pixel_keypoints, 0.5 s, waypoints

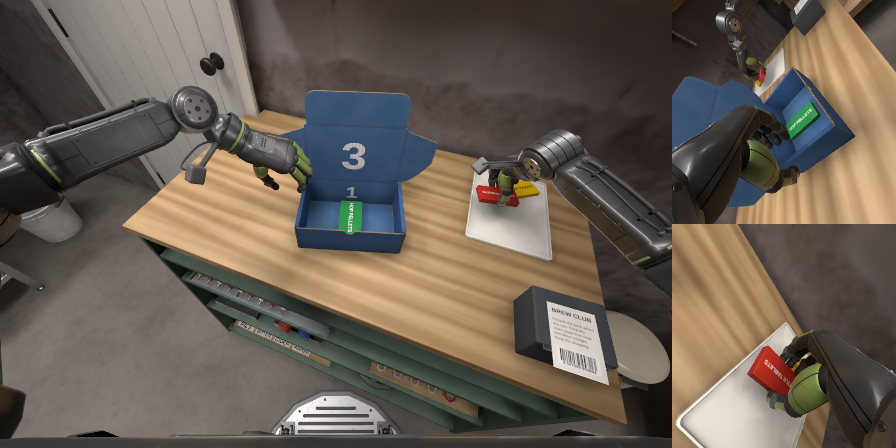R 394 -75 682, 21 62 76, 9 -78 61, 43, tips 16 17 124, 21 76 125, 4 75 126, -13 70 122, -27 72 110. L -103 -82 599, 11 41 91, -99 -2 12, 40, tips 14 -19 124, 21 -74 125, 4 -74 125, -13 -75 122, -27 -77 109. Base. Head 0 52. Camera 560, 0 -62 -79

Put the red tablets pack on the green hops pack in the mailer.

R663397434655467458643445445t500512498i500494499m500495499r500498499l500501500 L433387501436442501466442500t500500500i500500500m500500500r500500500l500500500 B500500500 E500500
